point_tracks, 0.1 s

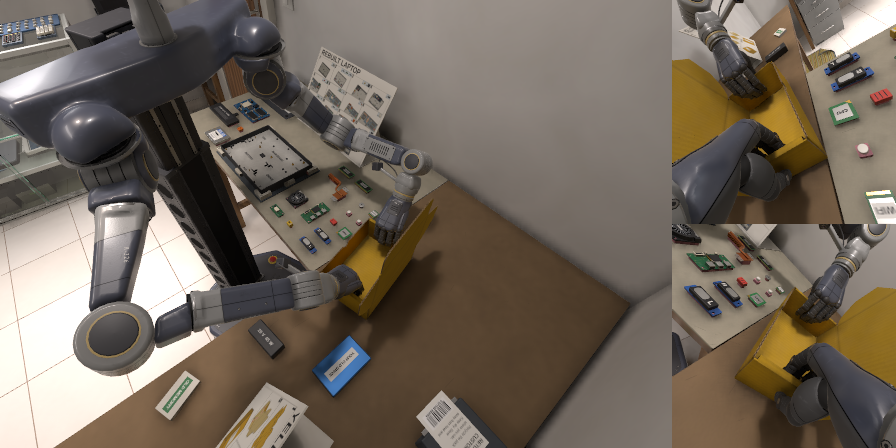R 9 181 833, 3 62 78, 64 -61 47, 7, tips 14 39 121, 20 60 124, 4 61 124, -12 62 122, -28 62 109. L 144 35 953, 2 63 78, 55 -66 51, 5, tips 10 -39 122, 21 -57 124, 4 -59 125, -13 -60 123, -28 -62 109. Base. Camera 805, -2 -62 -78
0: (337.2, 268.3, 0.739)
1: (335.1, 295.5, 0.826)
2: (341.6, 288.2, 0.839)
3: (0.014, 0.039, 0.121)
4: (0.020, 0.060, 0.124)
5: (0.004, 0.061, 0.124)
6: (-0.012, 0.062, 0.122)
7: (-0.028, 0.062, 0.109)
10: (387.2, 208.1, 0.859)
11: (384.7, 231.8, 0.959)
12: (380.8, 237.3, 0.946)
13: (0.010, -0.039, 0.122)
14: (0.021, -0.057, 0.124)
15: (0.004, -0.059, 0.125)
16: (-0.013, -0.060, 0.123)
17: (-0.028, -0.062, 0.109)
base: (0.000, 0.000, 0.000)

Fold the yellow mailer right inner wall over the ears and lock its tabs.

0: (335.8, 268.2, 0.746)
1: (334.1, 294.0, 0.835)
2: (338.9, 288.6, 0.845)
3: (0.021, 0.059, 0.112)
4: (0.020, 0.048, 0.120)
5: (0.004, 0.055, 0.121)
6: (-0.012, 0.058, 0.121)
7: (-0.028, 0.061, 0.109)
10: (387.2, 208.7, 0.861)
11: (384.7, 231.9, 0.962)
12: (380.4, 238.0, 0.948)
13: (0.011, -0.037, 0.122)
14: (0.022, -0.060, 0.124)
15: (0.004, -0.061, 0.125)
16: (-0.013, -0.062, 0.123)
17: (-0.028, -0.064, 0.109)
